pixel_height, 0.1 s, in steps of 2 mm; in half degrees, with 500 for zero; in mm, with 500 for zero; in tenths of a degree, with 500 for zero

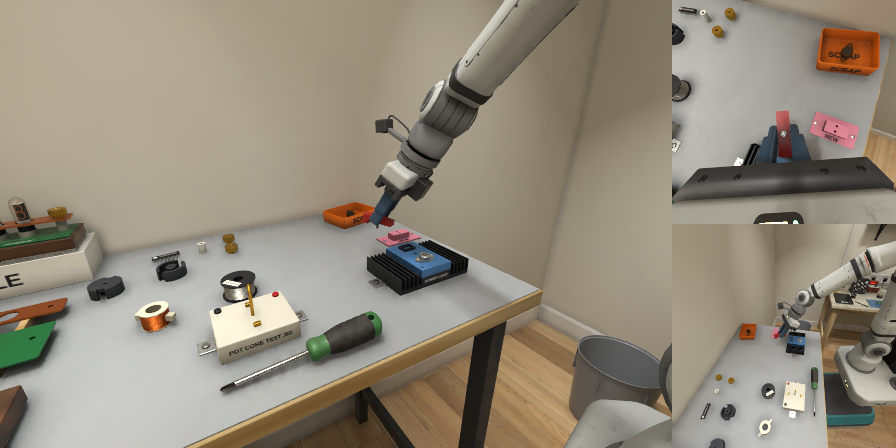R 78 202 581, -42 86 30, 60 2 80, 17. Base. Camera 1107, -1 35 94, 100 3 0

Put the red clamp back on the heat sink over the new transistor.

R391219452497518496483
